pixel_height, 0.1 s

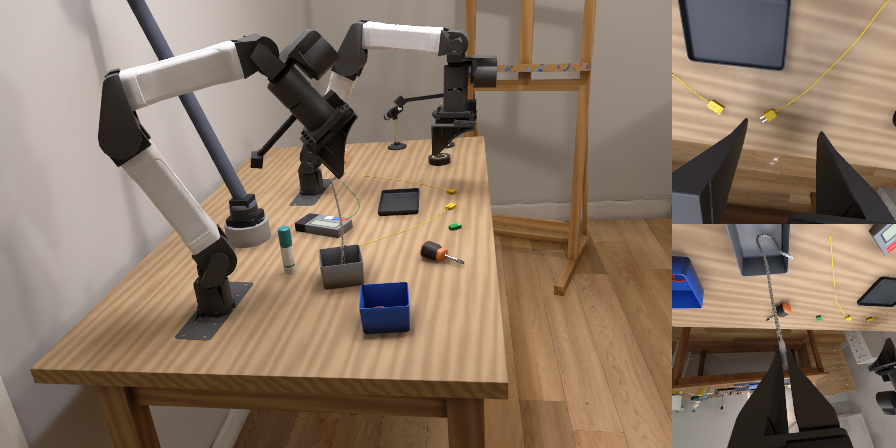R -37 338 1046, 56 81 16, -25 -3 97, 8. L 199 434 1456, -6 100 -1, 24 3 97, 75. Camera 550, -4 39 92, 99 11 0

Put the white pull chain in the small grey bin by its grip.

R335195167497500509492 L435145117
